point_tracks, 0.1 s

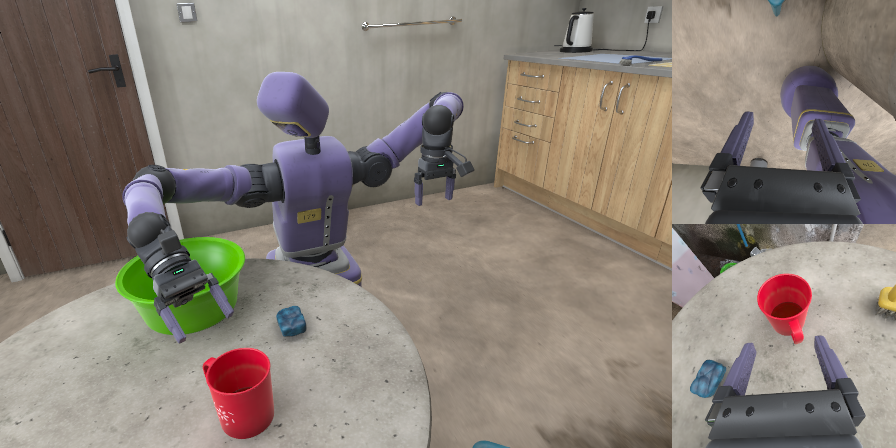R -199 146 649, 59 75 -29, -73 34 -60, 68. L 228 -63 1002, 5 90 44, -95 19 -26, 68. Camera 525, -5 -90 -44
0: (165.0, 258.3, 0.684)
1: (228.3, 306.9, 0.675)
2: (175.0, 334.5, 0.623)
10: (435.6, 145.6, 0.949)
11: (416.1, 199.2, 0.990)
12: (449.7, 192.9, 1.013)

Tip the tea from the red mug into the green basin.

0: (155.2, 267.3, 0.664)
1: (220.5, 316.1, 0.662)
2: (175.8, 343.1, 0.611)
10: (435.6, 145.7, 0.949)
11: (416.1, 199.4, 0.990)
12: (449.7, 193.0, 1.014)
